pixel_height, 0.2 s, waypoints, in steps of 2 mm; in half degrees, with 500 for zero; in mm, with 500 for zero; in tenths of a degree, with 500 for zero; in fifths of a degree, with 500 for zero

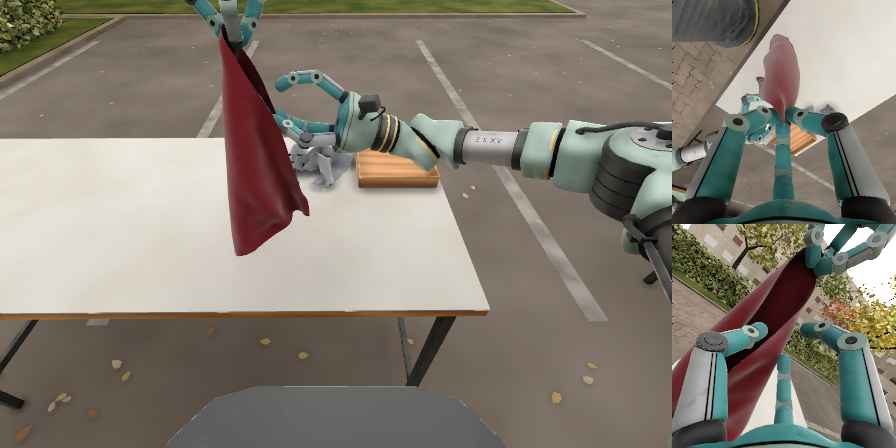R -83 217 464, -97 -26 0, 5 -20 98, 44, tips 0 -30 147, 26 15 146, -26 15 147. L -126 114 445, -1 100 0, -96 -1 27, 0, tips 0 10 145, 7 -5 144, -4 -4 144. Base. Head 0 45. Camera 1396, 0 71 70, 100 0 0

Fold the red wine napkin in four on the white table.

R272108588500501500499t500500500i500500500m500500500 L234035641500499500499t500493496i491506494m508506494 B500500500 E500500
